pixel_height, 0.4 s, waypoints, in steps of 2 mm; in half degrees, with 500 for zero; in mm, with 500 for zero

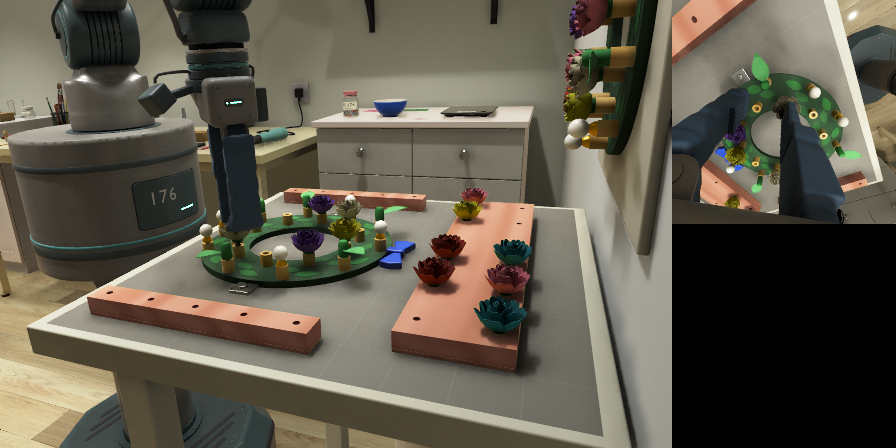R -122 159 555, 0 100 0, -38 0 92, 43. Camera 1024, -2 31 95, 100 5 0

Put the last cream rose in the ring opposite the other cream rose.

R235219427
